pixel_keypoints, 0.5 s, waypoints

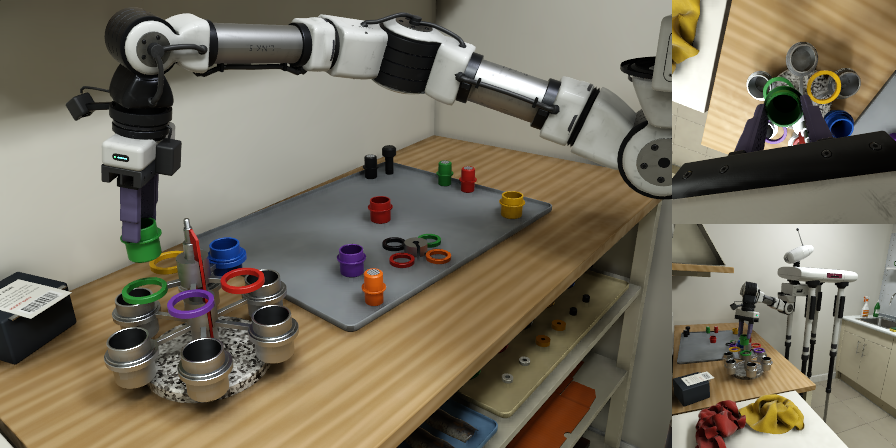R -246 -1 796, -14 90 42, 11 -41 91, 40. Base. Camera 541, -5 -91 -41

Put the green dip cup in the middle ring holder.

R303396499293543506309518493 B500500500
